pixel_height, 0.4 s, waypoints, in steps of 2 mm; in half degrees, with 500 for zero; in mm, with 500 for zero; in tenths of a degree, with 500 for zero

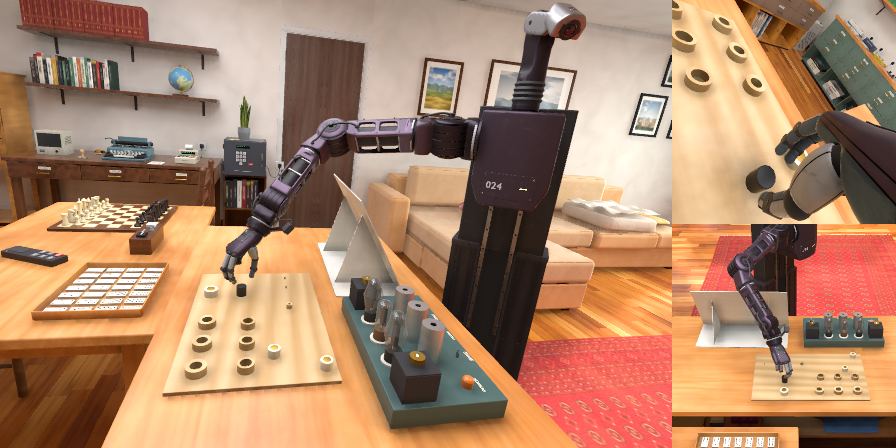R -202 401 837, 1 100 0, -75 1 -66, 38, tips 12 14 104, 20 65 105, 5 65 105, -9 34 55, -18 33 50. Base. Camera 1259, 2 28 96, 100 -8 0

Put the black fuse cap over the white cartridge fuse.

R240278425499472502501t500500500i500500500m500500500r500500500l500500500 B500500500
